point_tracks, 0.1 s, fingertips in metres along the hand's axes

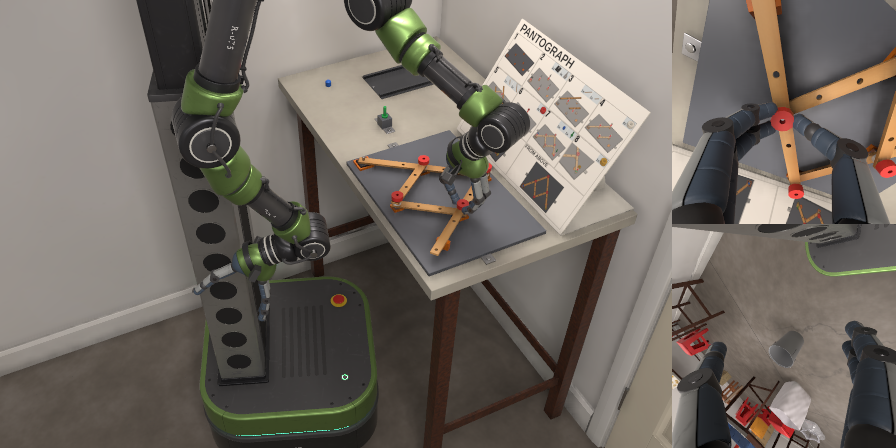R -220 162 1519, -48 72 49, 87 36 33, 126, tips 0 -75 146, 12 74 147, -12 74 147. L 267 -47 1515, 4 73 68, -73 -44 52, 15, tips 0 17 144, 12 -16 146, -12 -15 146. Base. Camera 1869, -4 -73 -69
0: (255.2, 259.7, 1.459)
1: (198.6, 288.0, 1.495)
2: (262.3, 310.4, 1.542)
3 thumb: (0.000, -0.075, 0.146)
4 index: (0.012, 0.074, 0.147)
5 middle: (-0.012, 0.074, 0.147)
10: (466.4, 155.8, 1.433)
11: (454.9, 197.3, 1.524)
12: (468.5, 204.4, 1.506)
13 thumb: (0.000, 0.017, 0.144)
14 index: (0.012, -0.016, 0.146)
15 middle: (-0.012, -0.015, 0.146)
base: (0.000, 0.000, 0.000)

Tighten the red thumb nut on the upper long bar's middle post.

0: (255.1, 259.6, 1.460)
1: (198.6, 287.9, 1.495)
2: (262.2, 310.4, 1.542)
10: (466.4, 155.7, 1.433)
11: (457.7, 198.7, 1.521)
12: (465.5, 202.8, 1.510)
13 thumb: (0.000, 0.003, 0.138)
14 index: (0.012, -0.003, 0.141)
15 middle: (-0.012, -0.004, 0.141)
